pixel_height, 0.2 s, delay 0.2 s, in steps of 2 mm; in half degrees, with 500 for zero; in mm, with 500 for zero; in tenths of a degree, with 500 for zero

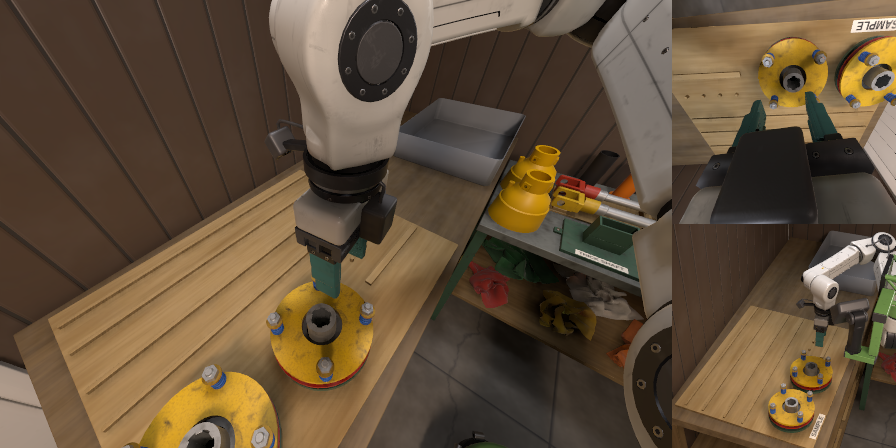R 8 249 184, 0 100 0, -51 0 -86, 56. Base. Camera 1304, 0 70 72, 100 0 0

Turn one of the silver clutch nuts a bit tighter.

R316263532500500500538 B500500500
